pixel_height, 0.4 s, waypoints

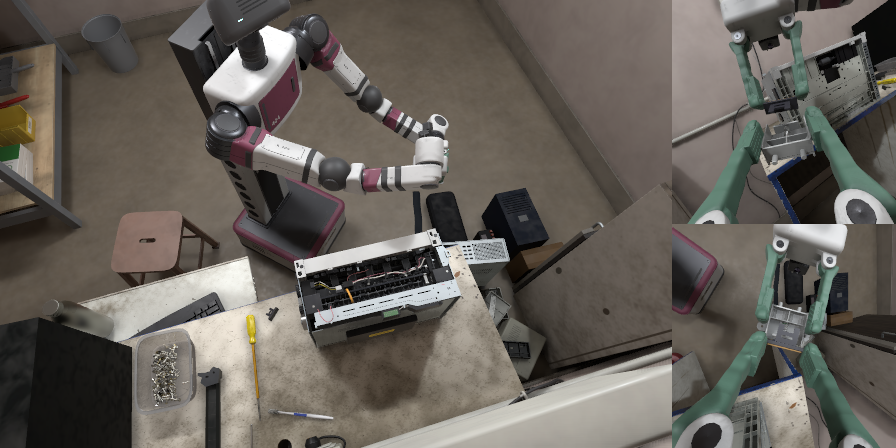R 235 1025 628, 19 95 26, 97 -15 -17, 40. L 248 1062 667, -20 -21 -96, -97 15 17, 48. Camera 1216, -3 90 43, 100 3 0

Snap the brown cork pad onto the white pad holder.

R429176187502500502490 L430171154500500500490
